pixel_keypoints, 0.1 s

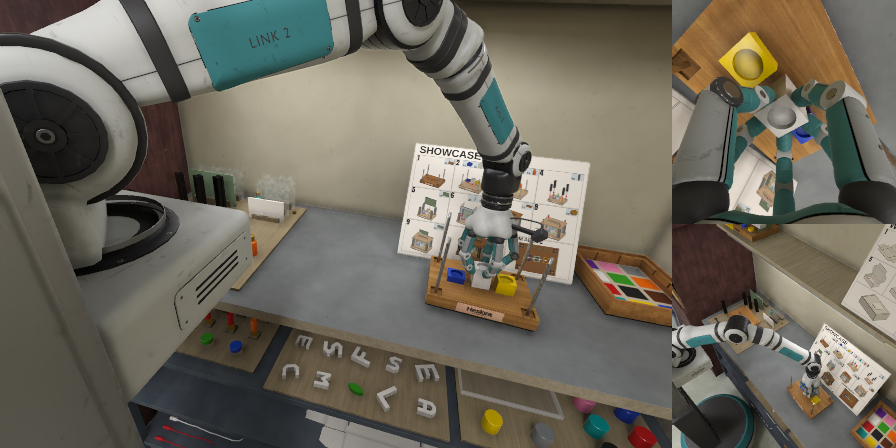R 339 99 727, -1 92 39, -95 -13 29, 36, tips 0 -28 147, 24 -8 146, 15 20 146, -15 21 146, -24 -8 146. Base. Camera 486, 6 -89 -46

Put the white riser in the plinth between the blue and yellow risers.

R654492502653565505634560499t500515493i480505490m499485495r502485494l519505490
